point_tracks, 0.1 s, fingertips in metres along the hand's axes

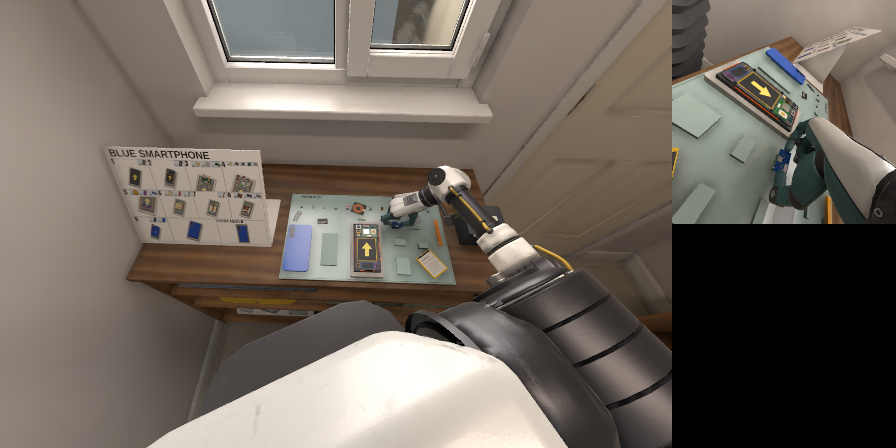R 196 3 806, -5 53 85, -100 -5 -3, 19, tips 17 22 106, 18 68 108, 6 44 69, -10 40 62, -21 40 56. Base. Camera 708, 0 -53 -85
0: (405.4, 202.1, 0.704)
1: (400.5, 224.2, 0.806)
2: (388.8, 223.6, 0.805)
3 thumb: (0.017, 0.022, 0.106)
4 index: (0.018, 0.068, 0.108)
5 middle: (0.006, 0.044, 0.069)
6 ring: (-0.010, 0.040, 0.062)
7 little: (-0.021, 0.040, 0.056)
base: (0.000, 0.000, 0.000)

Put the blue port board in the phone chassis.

0: (405.5, 201.4, 0.696)
1: (400.1, 223.8, 0.798)
2: (389.1, 223.3, 0.797)
3 thumb: (0.016, 0.023, 0.106)
4 index: (0.018, 0.065, 0.107)
6 ring: (-0.010, 0.040, 0.063)
7 little: (-0.021, 0.039, 0.056)
